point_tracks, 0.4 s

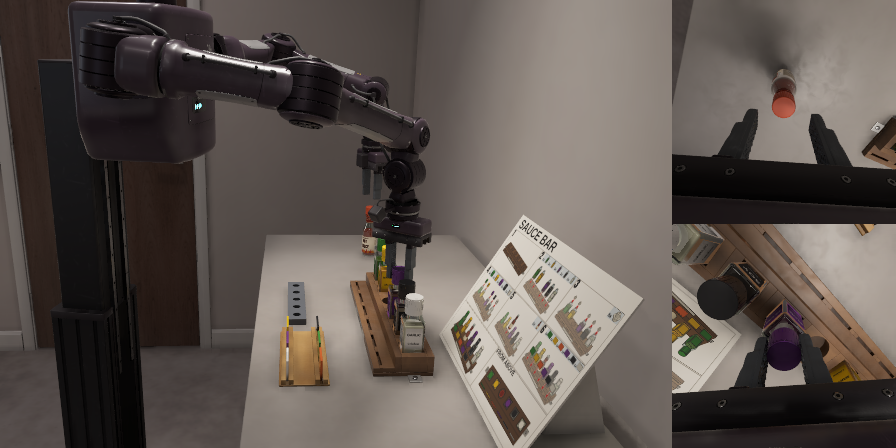R 131 102 1221, -2 96 27, -81 -17 56, 31. L 101 -89 1695, -3 96 27, 43 26 -87, 52. Base. Camera 1432, 3 -96 -27
0: (401.5, 216.2, 1.188)
1: (409.6, 275.4, 1.207)
2: (388.1, 269.9, 1.236)
10: (372.4, 149.8, 1.662)
11: (376.7, 194.5, 1.664)
12: (364.5, 189.1, 1.726)
base: (0.000, 0.000, 0.000)

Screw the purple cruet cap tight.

0: (401.9, 216.7, 1.189)
1: (399.1, 274.8, 1.212)
2: (397.9, 271.2, 1.232)
10: (372.3, 149.8, 1.662)
11: (376.6, 194.5, 1.664)
12: (364.4, 189.1, 1.726)
